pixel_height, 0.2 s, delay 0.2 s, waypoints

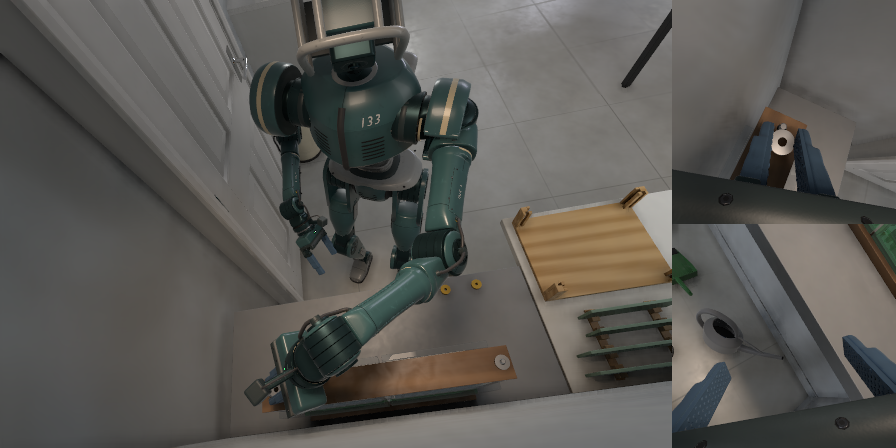R -195 1030 433, 42 68 -60, -23 -56 -80, 110. L -206 624 32, -61 77 -21, -33 -1 94, 21. Base. Camera 1076, -14 87 48, 99 16 0

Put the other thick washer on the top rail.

R326260047500499500500 L268391450500501501488 B500499500
